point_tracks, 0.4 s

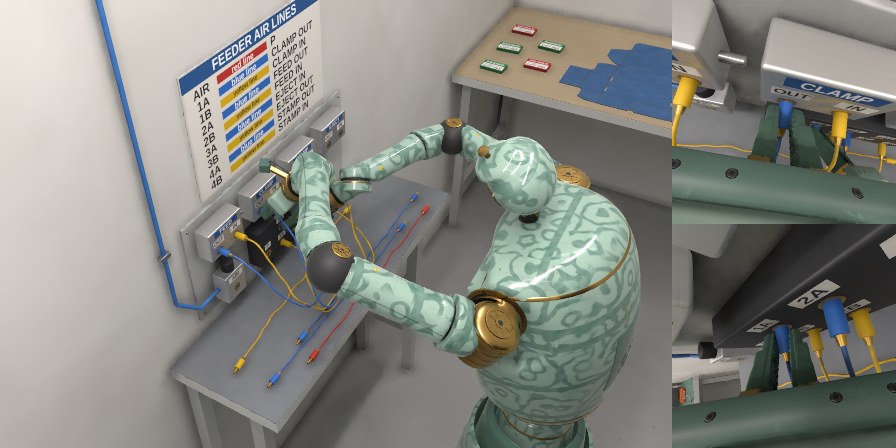R -119 3 1766, -79 51 34, 41 4 91, 13. L -157 -30 1650, -53 37 76, 51 -58 63, 13. Base. Camera 1311, -3 -75 -66
0: (325.3, 199.1, 1.725)
1: (284.2, 224.0, 1.751)
2: (290.5, 224.5, 1.781)
10: (292.2, 189.1, 1.559)
11: (271.4, 206.2, 1.661)
12: (263.4, 214.2, 1.640)
base: (0.000, 0.000, 0.000)

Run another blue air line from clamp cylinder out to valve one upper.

0: (321.8, 199.2, 1.730)
1: (281.6, 223.1, 1.762)
2: (285.5, 223.4, 1.780)
10: (288.5, 188.9, 1.564)
11: (265.6, 206.3, 1.662)
12: (260.7, 211.2, 1.649)
